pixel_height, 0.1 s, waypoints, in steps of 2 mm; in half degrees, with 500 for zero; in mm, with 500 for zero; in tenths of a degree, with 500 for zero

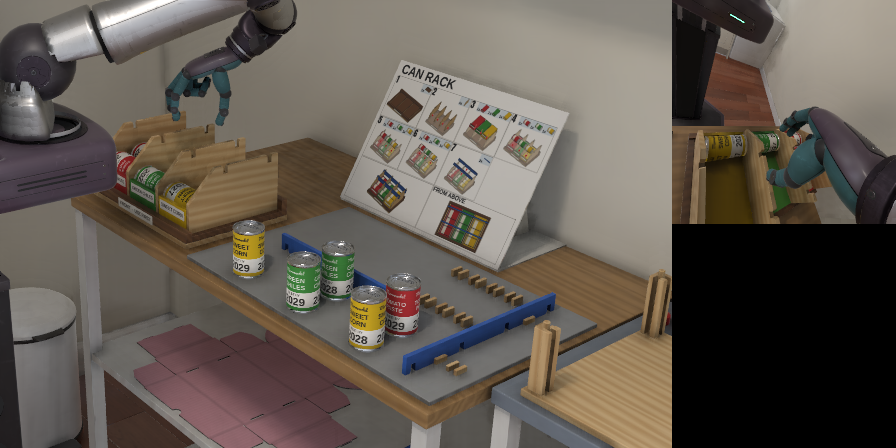R -231 641 1975, -14 99 -2, -99 -14 -7, 64, tips 15 7 124, 24 86 125, 7 86 125, -10 40 66, -21 39 59. Base. Camera 1662, 1 39 92, 100 -4 0

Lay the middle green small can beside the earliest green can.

R231131511496557496499t500500500i500500500m500500500r500500500l500500500 B500500500
